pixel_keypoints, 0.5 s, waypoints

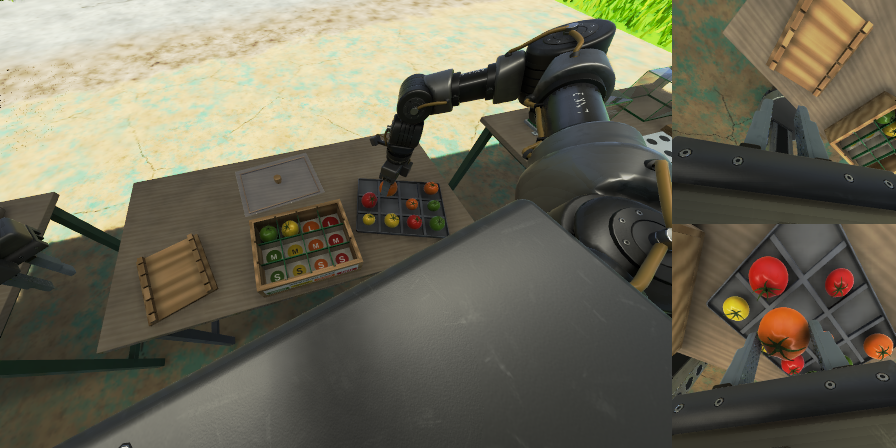R 175 -128 740, 0 50 86, 53 -73 43, 55. L -518 98 413, 0 51 86, 63 -67 40, 26. Base. Head -28 59. Camera 712, 0 -51 -86

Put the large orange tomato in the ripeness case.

R492422433488474443498451441 L135538502234563501206592502 B500500500
